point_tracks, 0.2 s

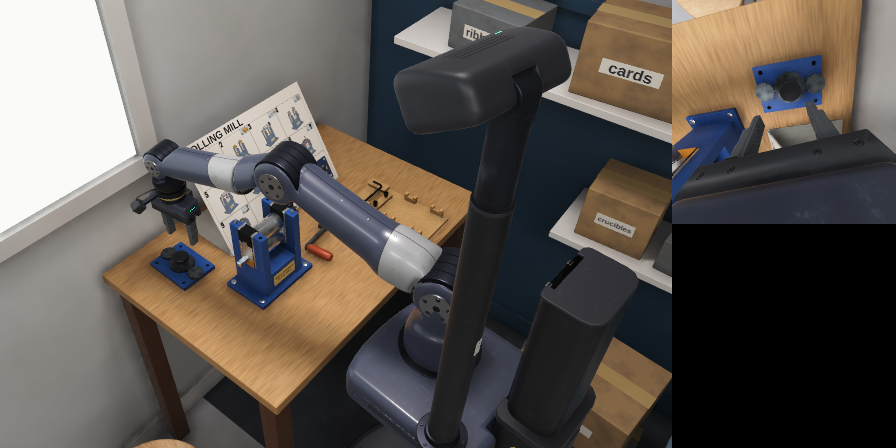R -369 24 1520, 1 73 68, -84 -37 40, 62. Base. Camera 1171, 0 -73 -68
0: (172.1, 194.8, 1.438)
1: (194.1, 239.4, 1.503)
2: (168.7, 226.6, 1.537)
base: (0.000, 0.000, 0.000)

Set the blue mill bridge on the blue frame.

0: (167.8, 202.9, 1.455)
1: (188.5, 247.6, 1.518)
2: (165.8, 232.9, 1.556)
